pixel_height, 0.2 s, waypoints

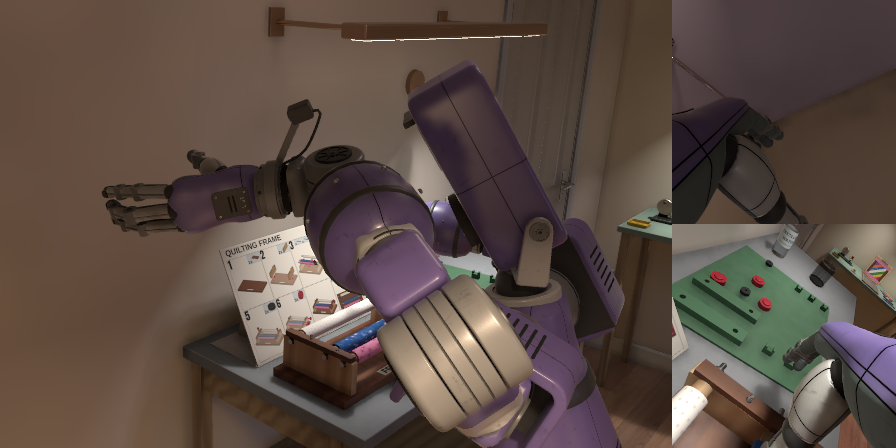R 201 661 1622, -1 100 -2, 56 2 83, 96, tips 15 -12 123, 24 105 124, 6 106 126, -10 40 68. L -202 216 833, -73 0 68, 66 -28 70, 96, tips 15 12 123, 21 -106 124, 4 -106 125, -13 -107 122. Base. Camera 805, 1 30 95, 100 -4 0

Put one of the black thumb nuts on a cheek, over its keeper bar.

R411278159500498500485t500515502i500489501m500490500r500501499 L155176590 B500500500
